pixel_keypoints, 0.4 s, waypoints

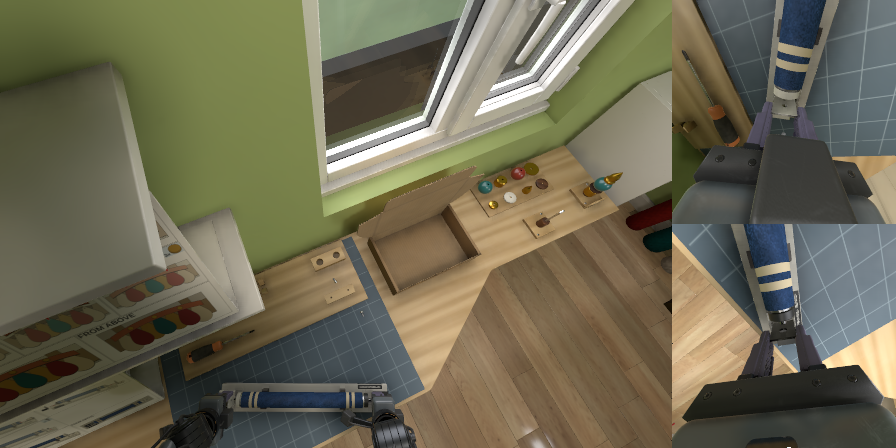R 112 485 792, 0 23 97, -1 -97 23, 33. L -296 483 793, -1 22 97, -1 97 -22, 33. Base. Head 0 69. Camera 988, 0 -36 -93

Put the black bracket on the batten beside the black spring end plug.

R548794504541781503540754502 L372792504389781502391753501 B500500500 E499500
